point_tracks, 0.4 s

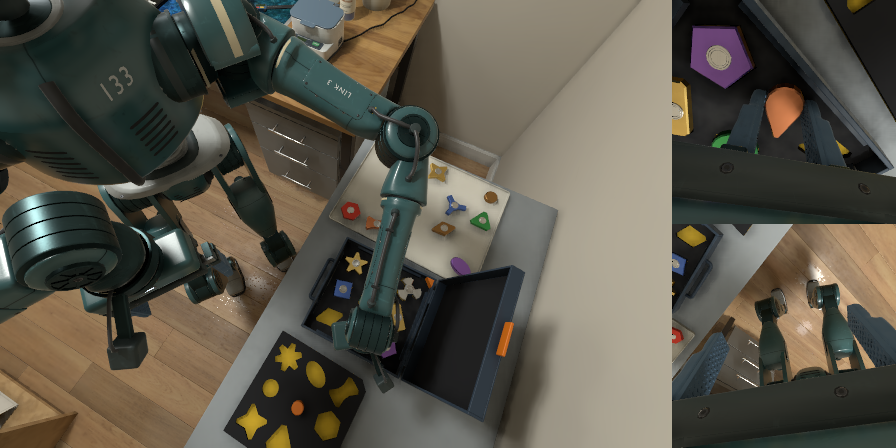R -211 90 433, -1 37 93, -88 43 -18, 110. L 48 238 664, -2 37 93, -99 12 -6, 34. Base. Camera 731, 1 -37 -93
0: (132.8, 266.5, 0.321)
1: (227.8, 265.7, 0.445)
2: (137.5, 309.5, 0.421)
10: (362.8, 331.3, 0.553)
11: (344.8, 335.6, 0.663)
12: (369.6, 332.0, 0.666)
base: (0.000, 0.000, 0.000)

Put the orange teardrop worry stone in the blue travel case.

0: (132.9, 266.5, 0.321)
1: (227.9, 265.7, 0.445)
2: (137.5, 309.5, 0.421)
10: (362.6, 331.2, 0.554)
11: (341.3, 336.1, 0.663)
12: (372.9, 331.6, 0.667)
